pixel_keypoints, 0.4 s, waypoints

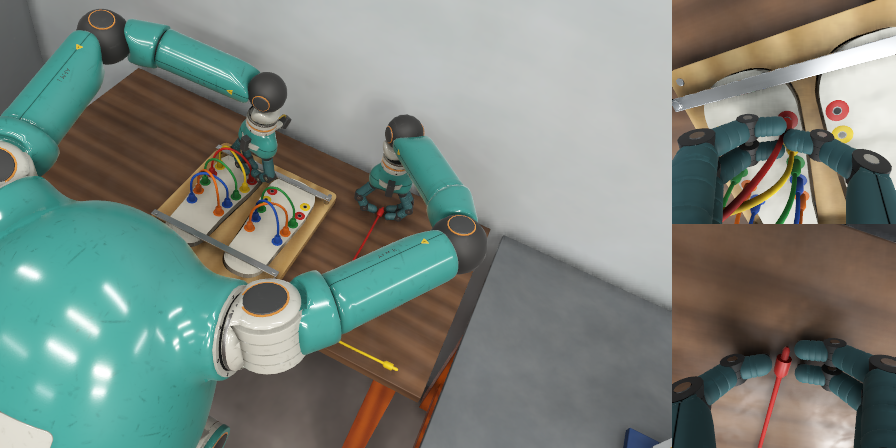R 99 -23 1315, -14 65 75, 98 20 1, 18, tips 0 -19 129, 12 17 130, -12 16 131. L -179 -108 1259, -23 56 80, 68 68 -28, 0, tips 0 8 130, 12 -6 131, -12 -6 131. Base. Camera 1752, 15 -63 -76

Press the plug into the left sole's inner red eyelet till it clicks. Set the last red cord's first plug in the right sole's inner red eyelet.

R555426500537482500549485500t500505500i500492500m500492500 L424374507421436506413424507t500494500i500506500m500506500 B500500500
